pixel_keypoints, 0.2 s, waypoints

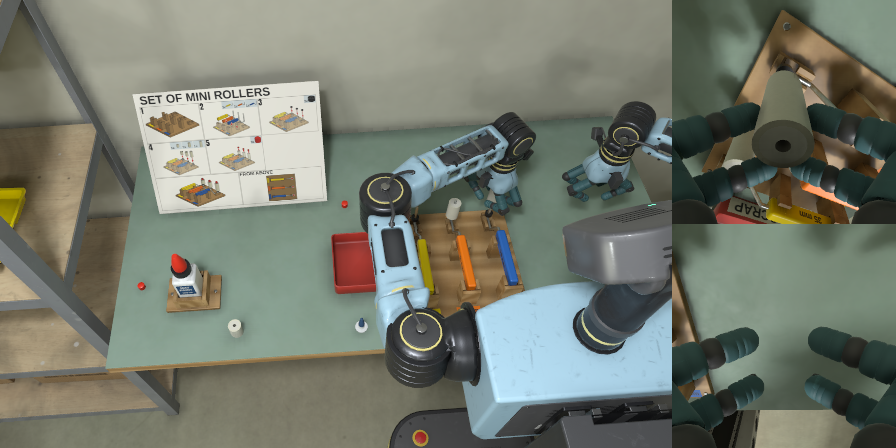R 556 -64 1223, 2 54 84, 100 -7 2, 28, tips 19 -22 109, 19 22 109, -19 22 109, -19 -22 109. L 347 -52 1268, 2 55 84, 56 69 -46, 22, tips 19 19 109, 19 -20 109, -19 -12 105, -19 12 106. Base. Camera 1992, -2 -54 -84

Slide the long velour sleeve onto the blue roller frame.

R772403500738456500762454500t500500500i500500500m500500500r500500500 L659429522652482524644470518t500495497i500509495m500501500r500500500 B500500500
